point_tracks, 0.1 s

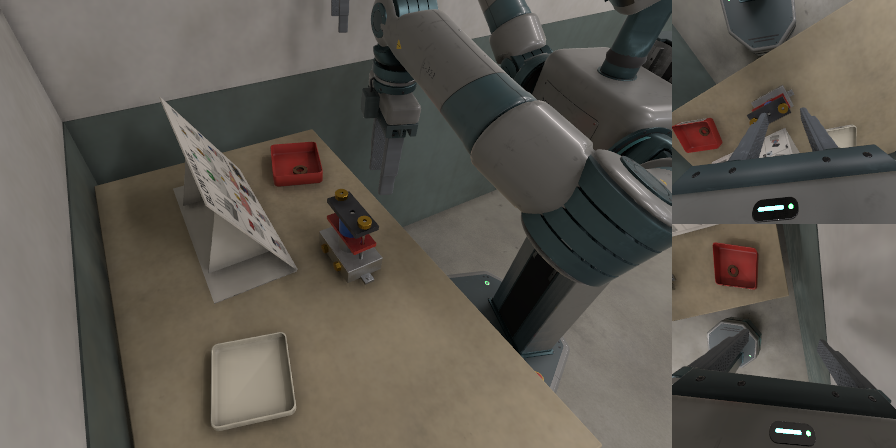R 9 -571 1060, -2 71 71, -15 -70 70, 128. L 81 -88 681, -3 71 71, 15 70 -69, 60. Base. Camera 694, 2 -71 -71
0: (339.3, -32.9, 0.975)
1: (342.4, 27.0, 1.009)
2: (334.3, 9.8, 1.112)
10: (389.0, 113.0, 0.596)
11: (385.5, 188.4, 0.653)
12: (375.1, 160.8, 0.709)
base: (0.000, 0.000, 0.000)

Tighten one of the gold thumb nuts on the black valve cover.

0: (339.3, -32.9, 0.976)
1: (342.4, 27.1, 1.009)
2: (334.3, 9.8, 1.112)
10: (403.4, 113.6, 0.570)
11: (399.2, 192.1, 0.627)
12: (387.2, 163.3, 0.683)
